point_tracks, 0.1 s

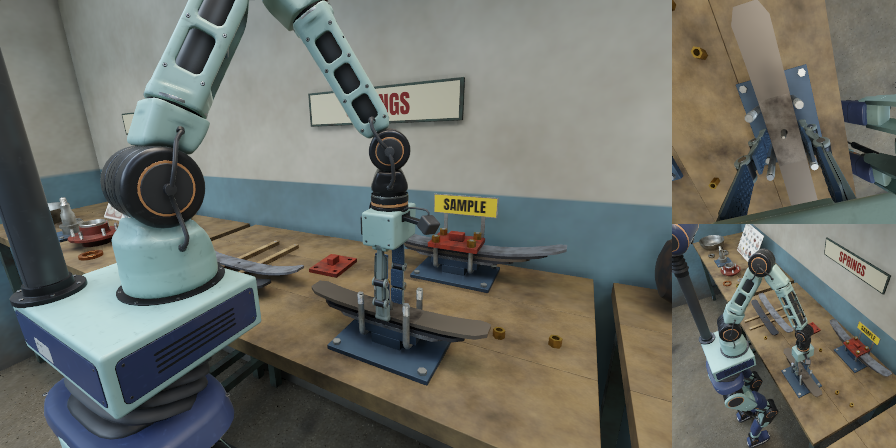R 102 145 666, 5 96 29, -56 27 -79, 50. Base. Camera 431, -6 -96 -29
0: (388.9, 239.9, 0.631)
1: (397.1, 292.4, 0.693)
2: (380.9, 308.7, 0.639)
base: (0.000, 0.000, 0.000)

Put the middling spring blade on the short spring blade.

0: (388.7, 242.0, 0.633)
1: (396.1, 295.3, 0.691)
2: (382.2, 309.4, 0.644)
